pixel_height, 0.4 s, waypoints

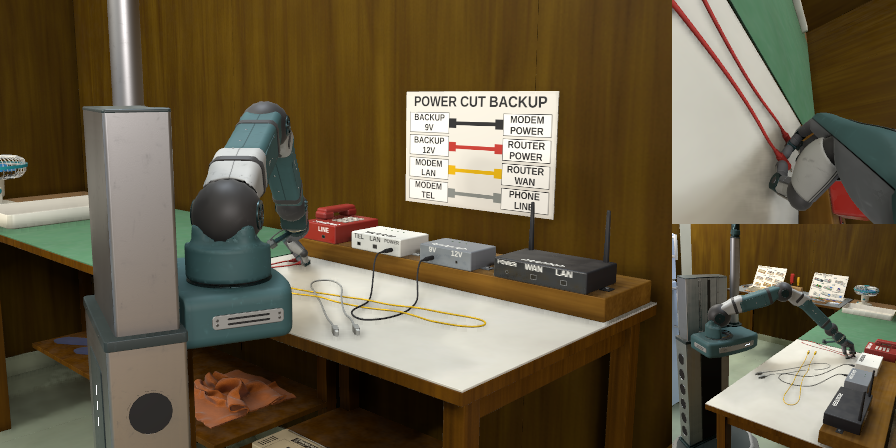R -85 454 1969, 39 89 24, -38 -8 92, 1, tips 18 35 105, 19 57 107, 6 45 63. Base. Camera 453, 0 17 99, 100 1 0

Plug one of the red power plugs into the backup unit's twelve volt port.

R304263000515479472499t500503499i501496498m500500500 B500500500
